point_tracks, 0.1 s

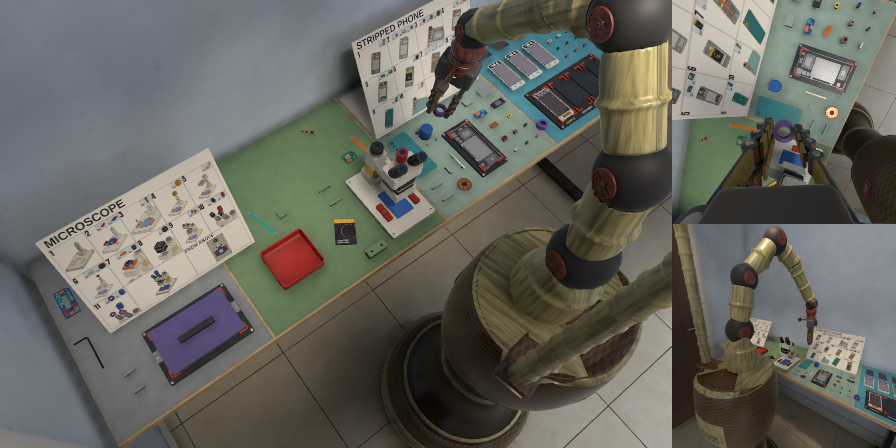R 270 -300 1352, -7 38 92, 83 53 -15, 31. Base. Camera 2092, 3 -46 -89
0: (453.4, 76.2, 1.241)
1: (431.7, 101.2, 1.355)
2: (448.8, 111.1, 1.348)
base: (0.000, 0.000, 0.000)

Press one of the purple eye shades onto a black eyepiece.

0: (447.6, 86.8, 1.199)
1: (430.0, 114.7, 1.311)
2: (437.3, 118.3, 1.309)
